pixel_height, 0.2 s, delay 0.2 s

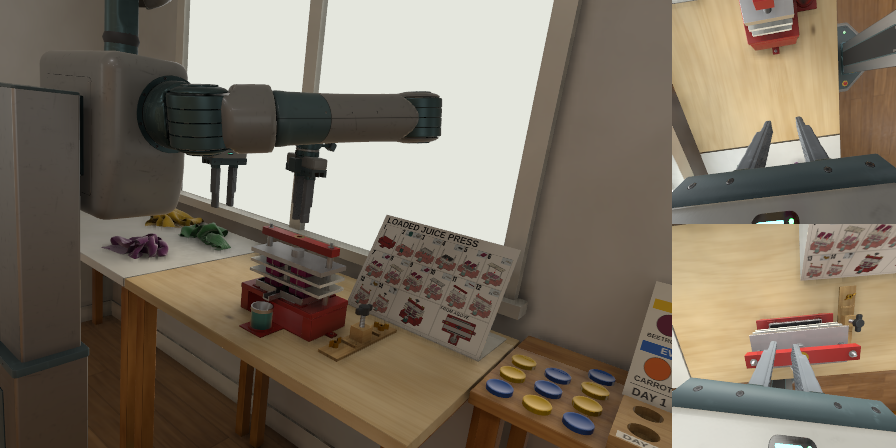R -65 273 1231, 0 100 0, 60 0 -80, 28. L -312 291 1382, 0 100 0, -63 0 -77, 44. Base. Camera 542, 3 22 97, 99 -11 0

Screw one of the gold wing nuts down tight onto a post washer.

R336243213500539499500 L222202251500500500500 B500500500
